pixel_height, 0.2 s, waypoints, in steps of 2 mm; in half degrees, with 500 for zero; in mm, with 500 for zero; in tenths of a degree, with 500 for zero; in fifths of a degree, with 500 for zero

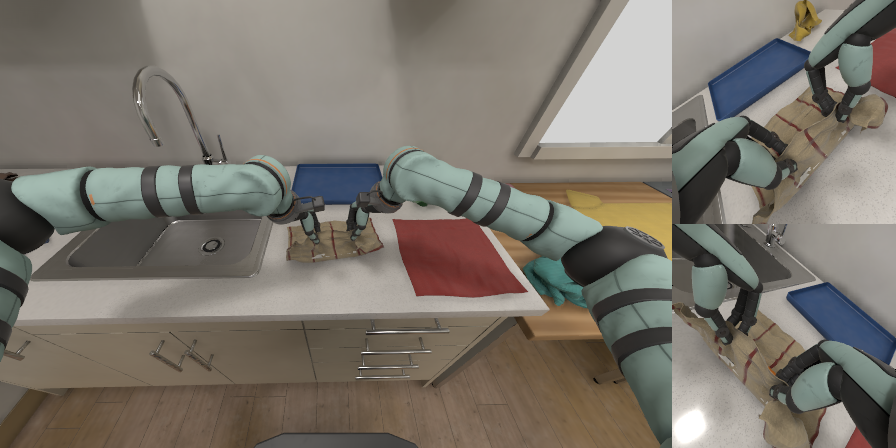R 42 372 355, -21 93 -31, -35 23 91, 0, tips 15 40 102, 19 46 105, 5 42 104. L -46 371 341, 29 93 -23, -6 -22 -97, 0, tips 15 -41 101, 19 -48 106, 4 -32 102. Base. Head 0 35. Camera 1362, 0 68 73, 100 0 0

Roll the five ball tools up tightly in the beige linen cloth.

R353235496498500500500t502523486i497480490m499493496 L315239496498500499500t502479488i497521490m501503498 B500500500
